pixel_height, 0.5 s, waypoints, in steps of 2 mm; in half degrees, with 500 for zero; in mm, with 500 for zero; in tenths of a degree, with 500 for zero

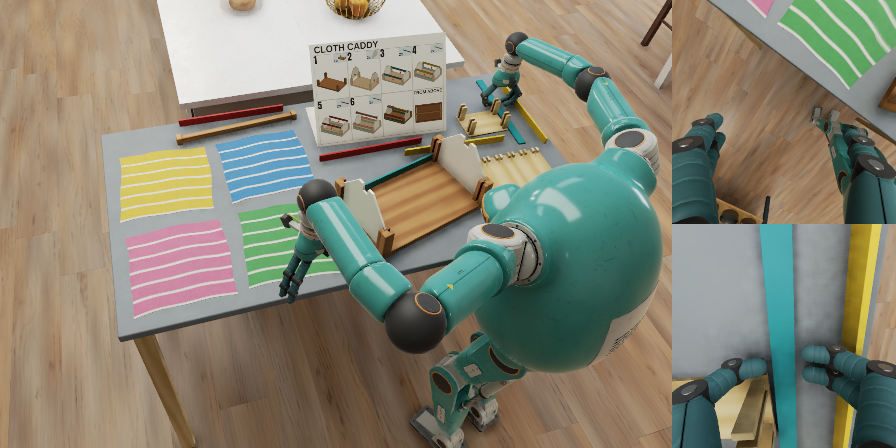R 600 1222 1551, 0 100 1, 96 0 27, 34, tips 0 -26 129, 12 25 131, -12 26 130. L -2 1014 702, -3 100 0, 66 2 75, 126, tips 0 75 145, 12 -74 147, -12 -74 147. Base. Camera 2090, 4 77 64, 100 -5 0

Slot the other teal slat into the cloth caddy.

R495106429500500500499t500500500i500501500m500499501 L311272538t500500500 B500500500
